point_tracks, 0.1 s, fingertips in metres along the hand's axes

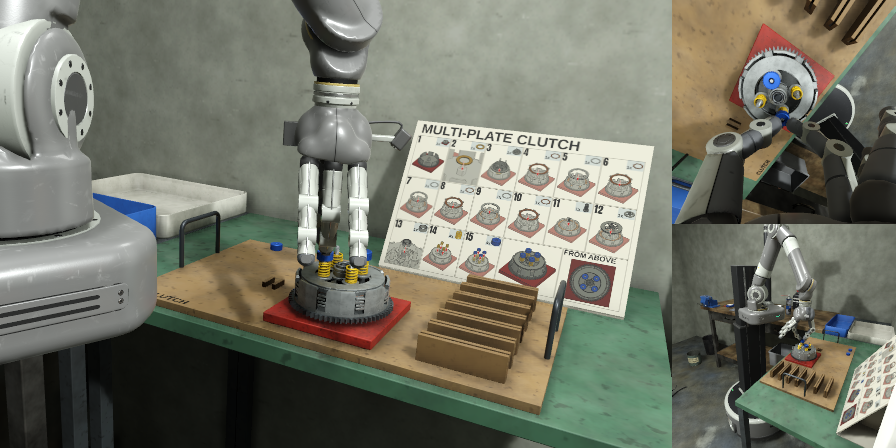R -13 16 826, -7 96 25, 7 26 -96, 5, tips 0 -15 176, 30 122 159, 0 13 178, -30 122 159. Camera 360, 7 -96 -25
0: (331.4, 147.2, 0.796)
1: (324.8, 232.5, 0.838)
2: (325.7, 237.7, 0.814)
3 thumb: (0.000, -0.015, 0.176)
4 index: (0.030, 0.122, 0.159)
5 middle: (0.000, 0.013, 0.178)
6 ring: (-0.030, 0.122, 0.159)

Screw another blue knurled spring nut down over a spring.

0: (331.9, 147.4, 0.796)
1: (321.0, 232.7, 0.837)
2: (330.5, 238.0, 0.815)
3 thumb: (0.000, -0.016, 0.176)
4 index: (0.030, 0.124, 0.156)
5 middle: (0.000, 0.014, 0.178)
6 ring: (-0.030, 0.124, 0.156)
